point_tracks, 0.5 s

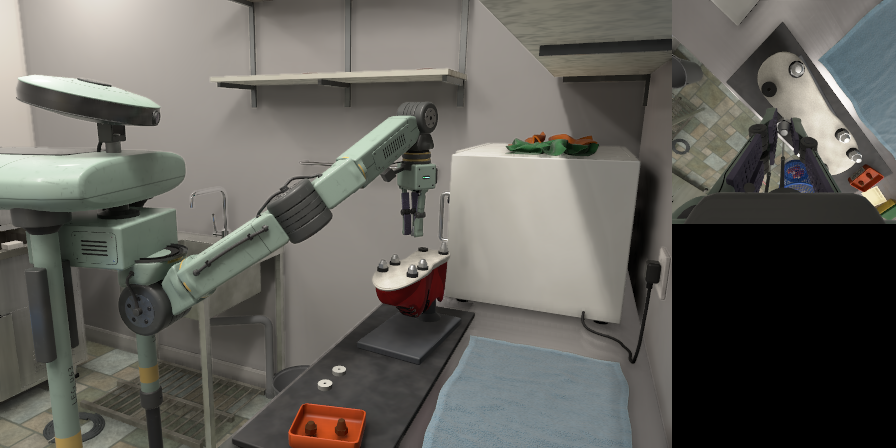R 180 9 1169, 2 98 22, 38 20 -90, 16. Base. Camera 1406, 0 -98 -21
0: (415.1, 174.4, 1.142)
1: (410.0, 225.2, 1.185)
2: (418.3, 228.5, 1.152)
base: (0.000, 0.000, 0.000)

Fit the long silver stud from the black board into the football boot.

0: (425.3, 176.8, 1.181)
1: (420.6, 226.8, 1.214)
2: (425.8, 228.5, 1.197)
